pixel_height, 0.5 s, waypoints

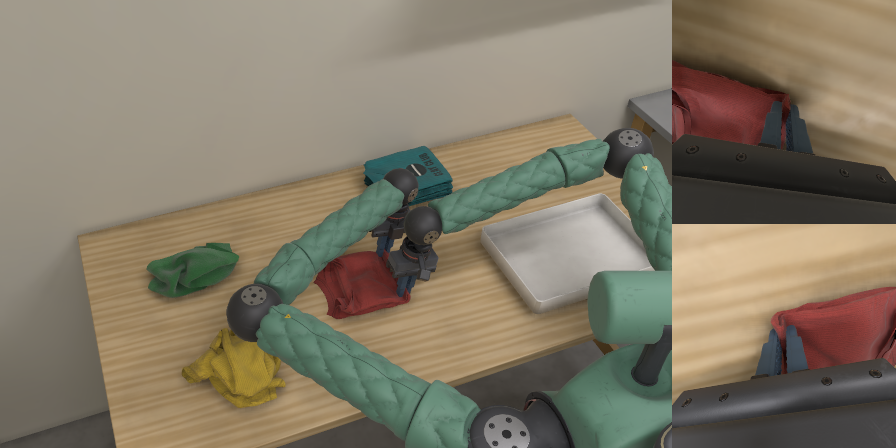R 156 1370 1219, -16 98 -7, -92 -18 -35, 8. L 112 1366 1353, -16 99 -6, 92 17 35, 8. Base. Camera 1389, 0 68 73, 100 1 0

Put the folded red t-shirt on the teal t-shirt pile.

R404278059501500499498 L383239063500500499492 B500499500
